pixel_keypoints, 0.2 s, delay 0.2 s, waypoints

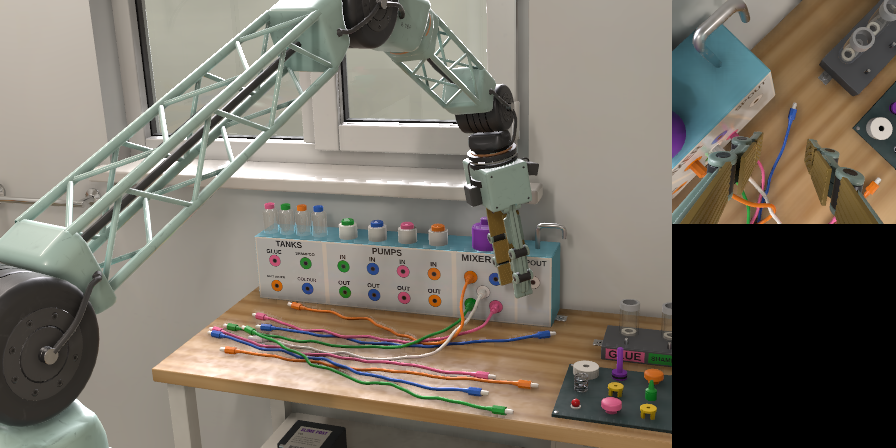R 342 103 1742, 22 92 33, 24 28 -93, 60. Camera 761, -6 -95 -29

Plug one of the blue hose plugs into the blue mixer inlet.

R674520505677595504691616503
